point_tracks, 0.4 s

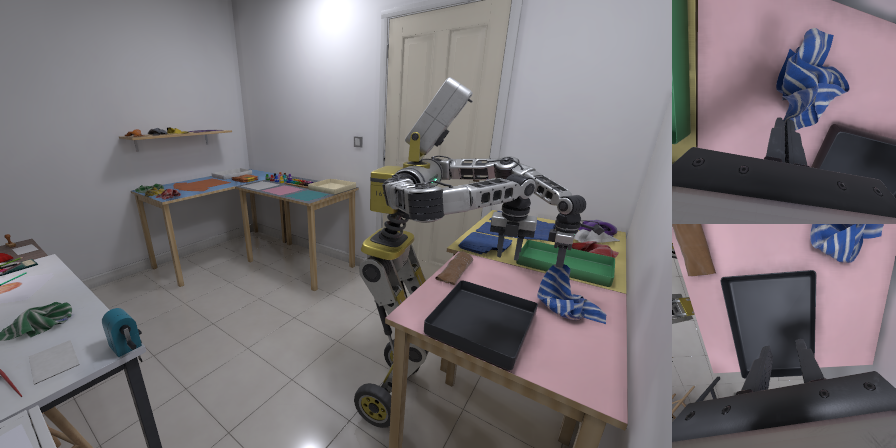R 512 90 974, 6 92 39, 86 15 -48, 34. L 773 135 1130, 5 94 33, -61 29 -74, 2. Base. Camera 1429, -2 -94 -34
0: (513.2, 215.7, 0.927)
1: (497.2, 251.4, 0.987)
2: (517.3, 254.8, 0.961)
10: (565.3, 229.5, 1.090)
11: (558.6, 263.3, 1.122)
12: (559.2, 260.9, 1.138)
base: (0.000, 0.000, 0.000)

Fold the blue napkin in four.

0: (514.2, 220.5, 0.915)
1: (499.6, 252.5, 0.991)
2: (519.7, 256.2, 0.963)
10: (564.7, 217.7, 1.086)
11: (560.3, 251.9, 1.116)
12: (562.6, 250.1, 1.127)
